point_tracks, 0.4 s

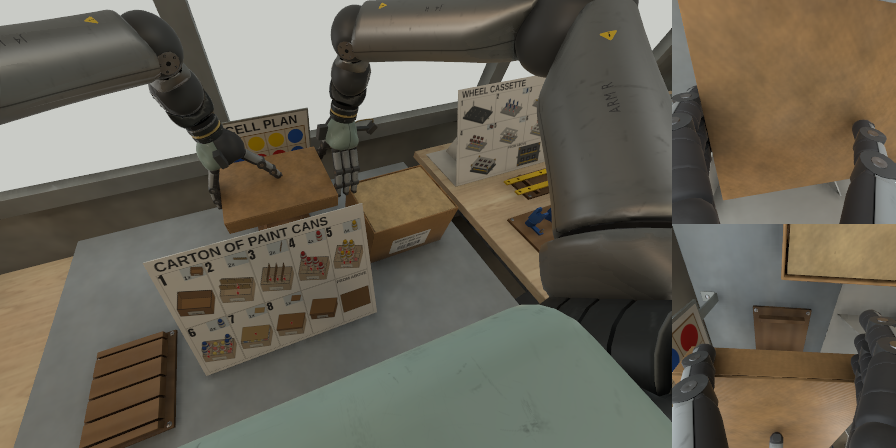R -9 -139 663, -16 65 74, 47 71 -53, 126, tips 0 -76 145, 23 74 147, 0 74 147, -23 74 147. L -212 -93 604, 21 54 81, 92 -40 3, 126, tips 0 76 145, 23 -74 147, 0 -74 146, -23 -74 146. Base. Camera 660, 0 -61 -79
0: (339.6, 127.2, 0.574)
1: (319.4, 154.1, 0.701)
2: (345.3, 187.7, 0.624)
3: (0.000, -0.076, 0.145)
4: (0.023, 0.074, 0.147)
5: (0.000, 0.074, 0.147)
6: (-0.023, 0.074, 0.147)
10: (216.9, 144.0, 0.506)
11: (274.6, 172.2, 0.606)
12: (217.8, 196.1, 0.601)
13: (0.000, 0.076, 0.145)
14: (0.023, -0.074, 0.147)
15: (0.000, -0.074, 0.146)
16: (-0.023, -0.074, 0.146)
base: (0.000, 0.000, 0.000)

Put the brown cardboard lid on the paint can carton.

0: (339.4, 127.1, 0.573)
1: (319.0, 154.1, 0.700)
2: (345.1, 187.5, 0.624)
6: (-0.023, 0.073, 0.146)
10: (217.6, 143.7, 0.506)
11: (275.3, 171.9, 0.606)
12: (218.5, 195.8, 0.601)
14: (0.023, -0.071, 0.147)
15: (0.000, -0.072, 0.147)
16: (-0.023, -0.071, 0.147)
base: (0.000, -0.017, 0.000)
